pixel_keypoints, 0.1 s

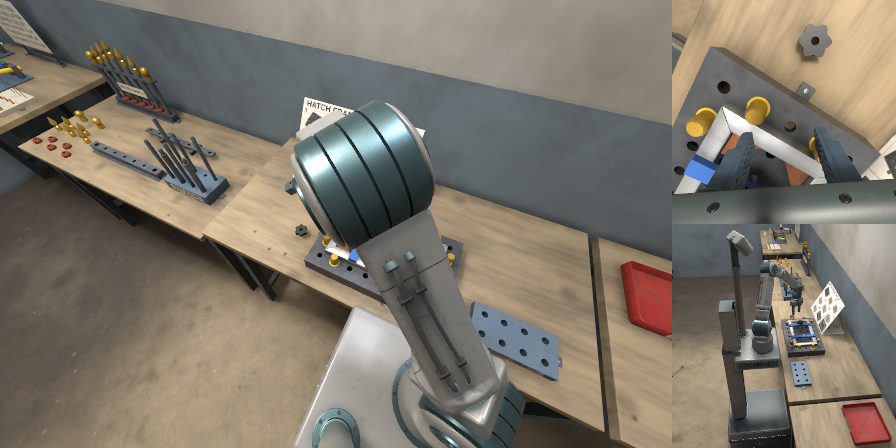R -23 -16 729, 0 56 83, -20 -81 55, 56. Base. Head 26 56. Camera 726, 0 -56 -83

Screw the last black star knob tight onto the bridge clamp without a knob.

R476453536487503538472480524
